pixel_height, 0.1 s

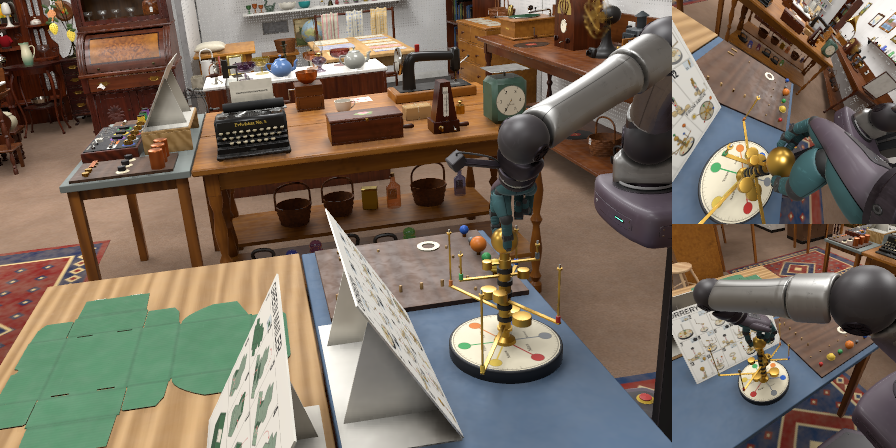R 254 498 1142, -2 100 -1, 11 1 99, 40, tips 11 18 124, 24 72 125, 6 74 125, -10 42 56, -22 41 51. Base. Camera 736, -3 36 93, 100 9 0

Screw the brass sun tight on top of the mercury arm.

R503236237502544498485t508529493i498487497m500485495r500501500l500500500 B500500500
